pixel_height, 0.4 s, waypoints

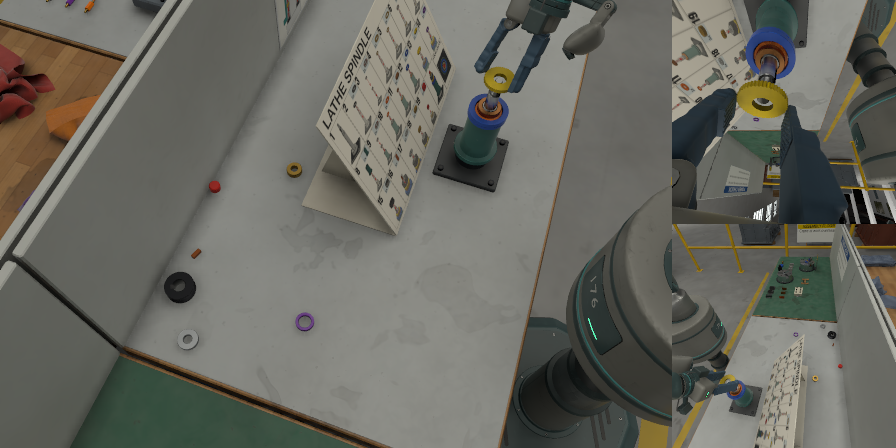R 323 840 721, -27 84 -46, 76 -11 -64, 56. Base. Camera 1116, 0 89 46, 100 -1 0

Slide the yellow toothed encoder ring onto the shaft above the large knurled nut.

R507093247500500500492 B500500500
